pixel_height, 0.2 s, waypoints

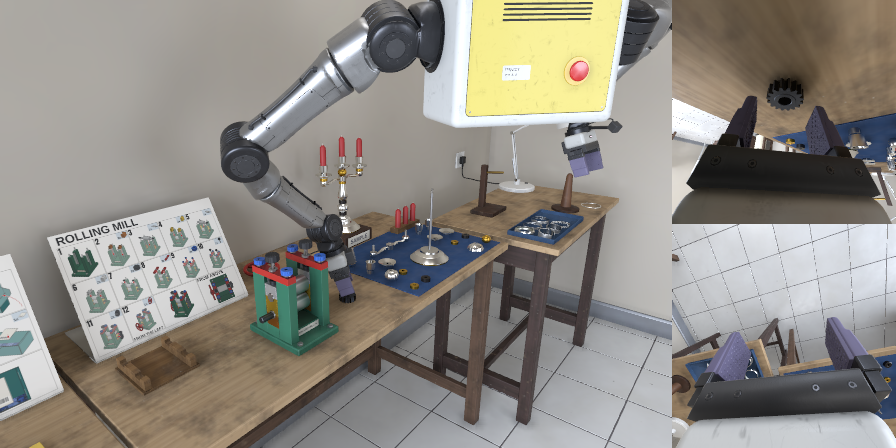R 708 304 1319, 26 93 -27, -73 0 -68, 94. L 14 577 1171, 31 95 1, -4 0 100, 62. Base. Camera 625, -1 32 95, 100 2 0

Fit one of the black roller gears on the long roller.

R587168321 L345290028500500500500 B500500500
